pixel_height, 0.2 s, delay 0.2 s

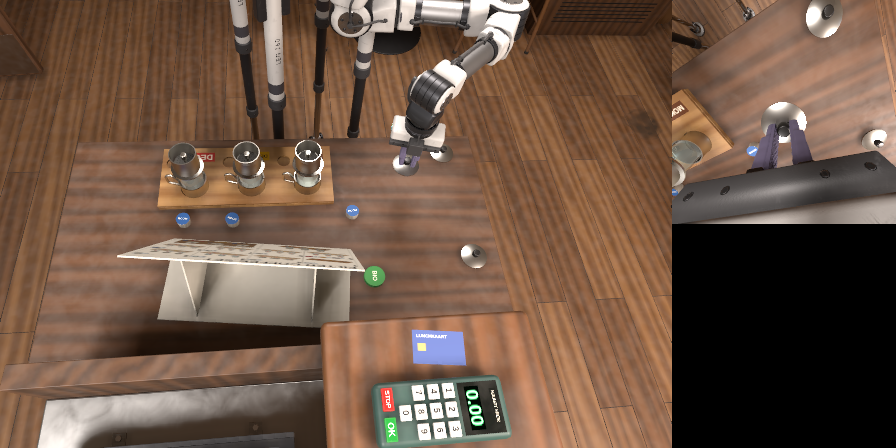R 232 840 594, 1 100 -1, 98 -1 -18, 17. Base. Camera 973, 7 89 45, 100 -7 0

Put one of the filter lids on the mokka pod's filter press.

R362144185500500501494
